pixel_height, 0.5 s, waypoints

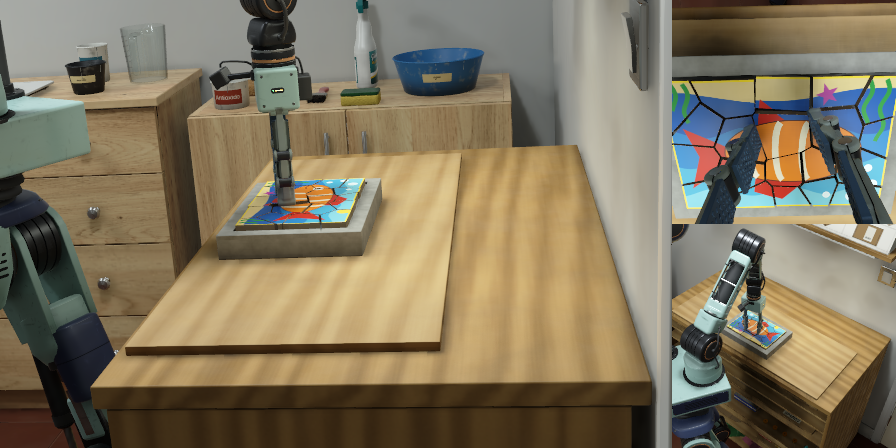R -108 414 1594, -1 100 1, -11 -1 99, 53. Base. Camera 491, -2 29 96, 100 7 0

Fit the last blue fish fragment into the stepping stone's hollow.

R283185078500499500515 B500500500
